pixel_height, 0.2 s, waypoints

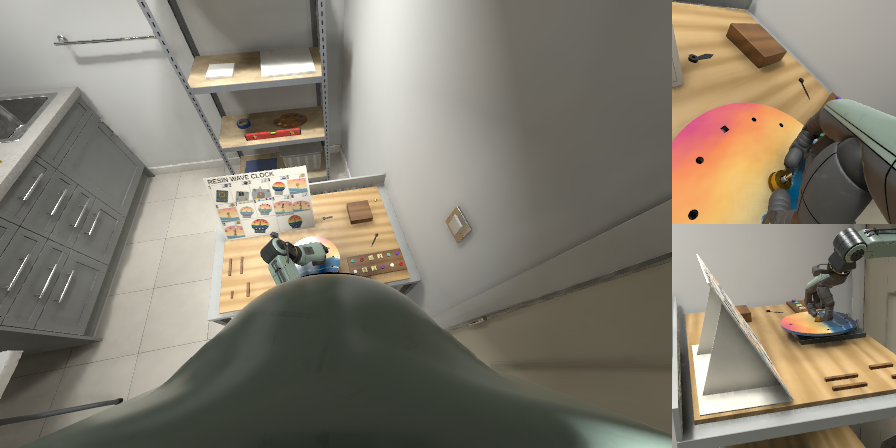R -93 908 385, 1 100 0, 92 -1 39, 16, tips 22 31 129, 23 80 131, 8 53 81, -13 50 72. Base. Camera 968, 0 85 53, 100 0 0

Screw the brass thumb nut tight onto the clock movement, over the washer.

R313259060500500500499t500501500i500501500m500499507r500499506 B500500500
